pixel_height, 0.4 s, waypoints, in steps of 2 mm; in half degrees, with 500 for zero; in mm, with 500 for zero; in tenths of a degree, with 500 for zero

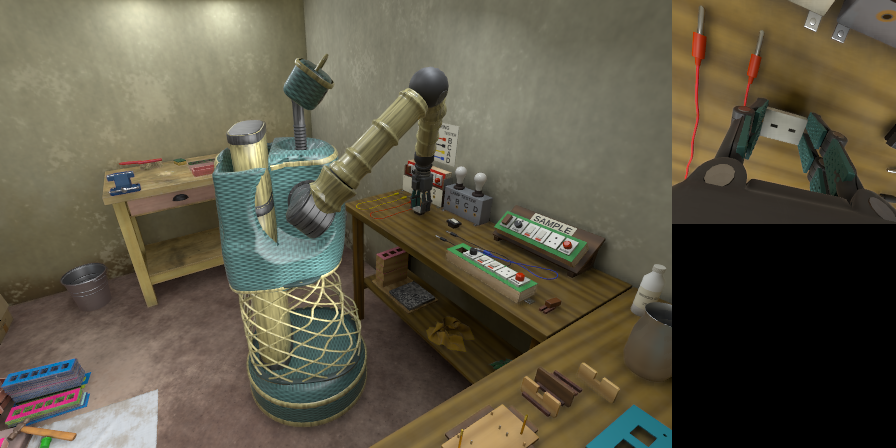R 360 665 1497, 0 100 0, 52 0 -85, 51. Base. Camera 1444, -2 44 90, 100 4 0

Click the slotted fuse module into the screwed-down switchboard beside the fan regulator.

R422196417513487495487 B500500500
